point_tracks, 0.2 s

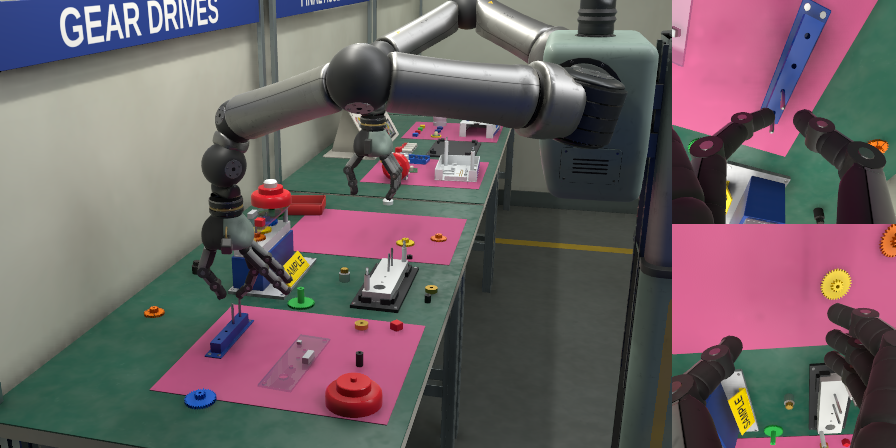R 88 -82 1832, 1 95 32, 96 8 -26, 71, tips 0 -46 145, 23 44 147, 0 44 147, -23 44 147. L -190 120 1390, 1 95 32, -100 2 -3, 15, tips 0 17 145, 23 -101 131, 0 -16 146, -23 -102 129. Base. Camera 642, -1 -95 -32
0: (372.0, 139.1, 1.793)
1: (353.2, 187.3, 1.844)
2: (390.7, 189.8, 1.820)
3: (0.000, -0.046, 0.145)
4: (0.023, 0.044, 0.147)
5: (0.000, 0.044, 0.147)
6: (-0.023, 0.044, 0.147)
10: (226.4, 226.4, 1.351)
11: (220.1, 289.4, 1.390)
12: (239.6, 289.0, 1.391)
13: (0.000, 0.017, 0.145)
14: (0.023, -0.101, 0.131)
15: (0.000, -0.016, 0.146)
16: (-0.023, -0.102, 0.129)
base: (0.000, 0.000, 0.000)

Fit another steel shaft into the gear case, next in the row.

0: (371.8, 139.2, 1.793)
1: (353.0, 187.4, 1.844)
2: (390.7, 189.9, 1.820)
3: (0.000, -0.045, 0.145)
4: (0.023, 0.043, 0.147)
5: (0.000, 0.043, 0.147)
6: (-0.023, 0.043, 0.147)
10: (227.5, 236.0, 1.358)
11: (221.2, 298.4, 1.396)
12: (240.8, 298.0, 1.397)
14: (0.023, -0.103, 0.128)
